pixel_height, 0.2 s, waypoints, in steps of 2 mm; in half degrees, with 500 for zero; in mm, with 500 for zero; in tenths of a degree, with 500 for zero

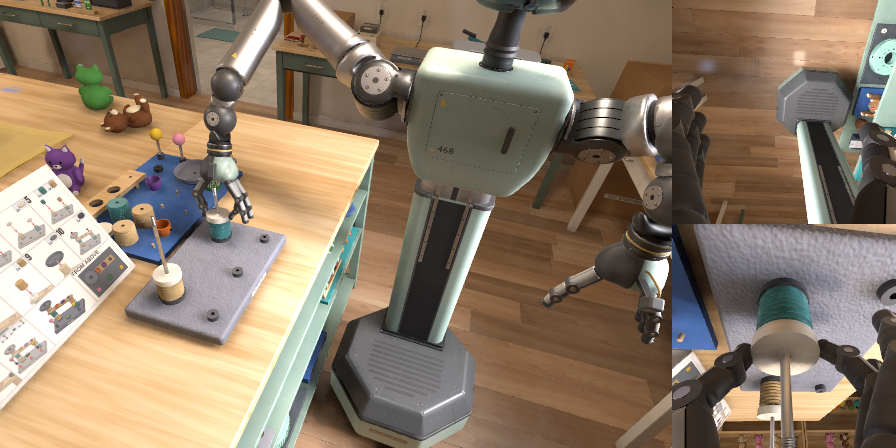R -259 664 843, -4 93 -38, 99 0 -11, 48, tips 0 -33 145, 23 78 145, 0 33 146, -23 78 145. L 473 522 446, 0 100 0, -95 0 31, 126, tips 0 76 145, 23 -74 147, 0 -74 147, -23 -74 147. Base. Camera 1611, 4 63 78, 100 -7 0

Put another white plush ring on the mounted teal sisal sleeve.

R218212471500500500485t500510498i500500500m500488498r500500500 L596311544500500500500 B500500500
